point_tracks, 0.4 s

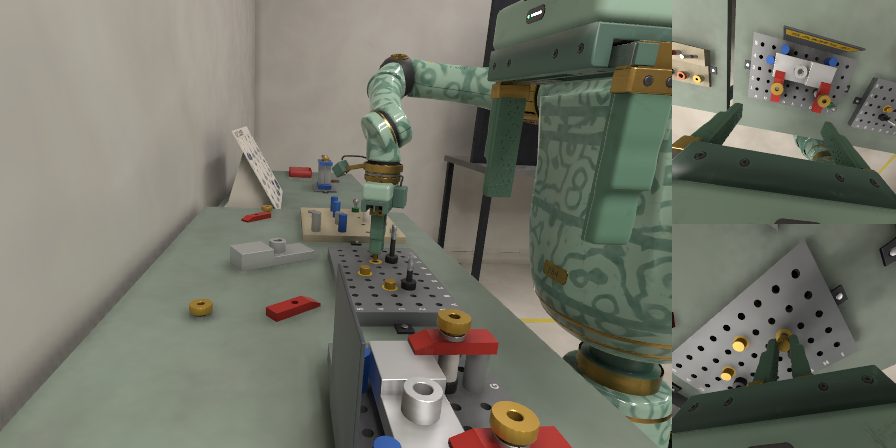R 75 39 775, -5 96 26, 29 -23 93, 17. L 134 -18 273, -5 96 26, -10 -27 96, 110. Base. Camera 269, 6 -97 -25
0: (381.1, 179.8, 0.744)
1: (373.9, 247.1, 0.758)
2: (377.7, 241.6, 0.792)
10: (578.2, -9.0, 0.242)
11: (494.6, 179.1, 0.335)
12: (614.4, 222.0, 0.211)
base: (0.000, 0.000, 0.000)

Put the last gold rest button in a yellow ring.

0: (381.3, 184.5, 0.746)
1: (375.1, 250.3, 0.767)
2: (377.2, 247.1, 0.786)
10: (578.4, -9.0, 0.241)
11: (494.7, 179.2, 0.335)
12: (614.8, 222.2, 0.210)
